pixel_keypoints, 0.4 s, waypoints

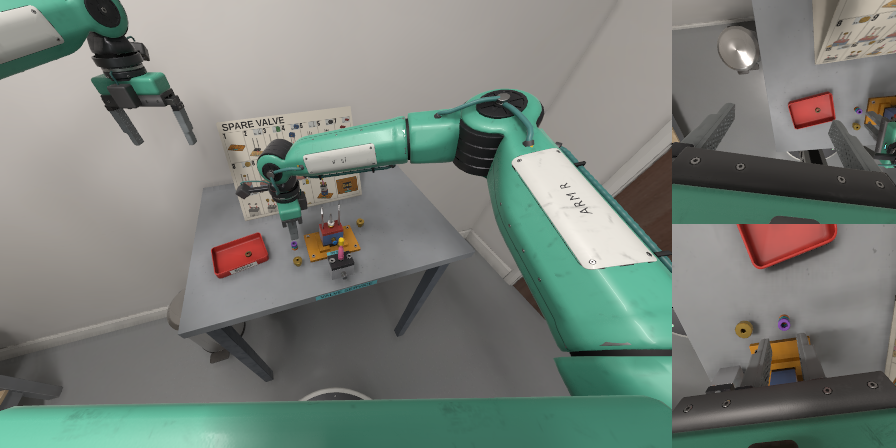R -117 17 608, 0 69 72, -31 -69 66, 30. L -384 -191 499, 0 69 72, 100 -1 1, 110. Camera 530, 0 -69 -72

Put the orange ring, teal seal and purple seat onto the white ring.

R452487585460541576457521572 L293277500357371500299372500
